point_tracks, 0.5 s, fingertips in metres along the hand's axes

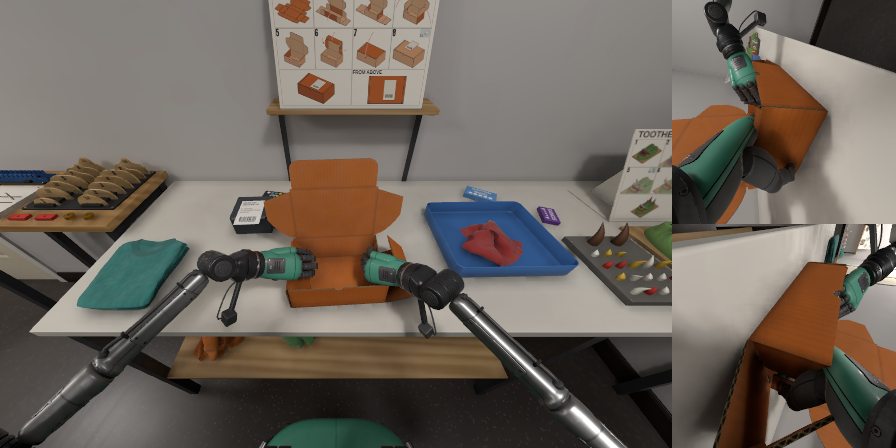R 113 110 620, 10 -14 99, -99 2 11, 0, tips 13 42 122, 19 54 123, 4 54 125, -13 54 122, -28 55 109. L -109 124 609, 8 16 98, -100 1 8, 43, tips 16 -31 122, 21 -91 126, 4 -86 125, -12 -87 122, -27 -88 109. Base. Head 0 38. Camera 535, 0 -73 -69
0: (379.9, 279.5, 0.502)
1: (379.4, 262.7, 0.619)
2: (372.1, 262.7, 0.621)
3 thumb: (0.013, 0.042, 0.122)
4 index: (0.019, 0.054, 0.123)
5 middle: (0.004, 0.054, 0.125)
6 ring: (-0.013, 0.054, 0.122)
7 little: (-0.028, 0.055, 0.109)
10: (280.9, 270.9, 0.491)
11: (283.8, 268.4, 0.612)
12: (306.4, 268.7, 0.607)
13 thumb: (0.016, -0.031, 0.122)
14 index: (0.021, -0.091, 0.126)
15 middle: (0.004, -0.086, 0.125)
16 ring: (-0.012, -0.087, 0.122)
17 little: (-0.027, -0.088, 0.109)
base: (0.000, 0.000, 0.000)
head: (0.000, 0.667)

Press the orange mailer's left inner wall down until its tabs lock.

0: (380.1, 281.1, 0.509)
1: (379.6, 264.4, 0.626)
2: (372.4, 264.5, 0.628)
3 thumb: (0.020, 0.068, 0.107)
4 index: (0.020, 0.044, 0.118)
5 middle: (0.005, 0.044, 0.120)
6 ring: (-0.012, 0.049, 0.120)
10: (280.5, 273.6, 0.498)
11: (278.1, 269.5, 0.621)
12: (312.8, 270.3, 0.611)
13 thumb: (0.016, -0.002, 0.124)
14 index: (0.021, -0.098, 0.126)
15 middle: (0.005, -0.091, 0.125)
16 ring: (-0.012, -0.092, 0.122)
17 little: (-0.027, -0.093, 0.107)
head: (0.001, 0.665)
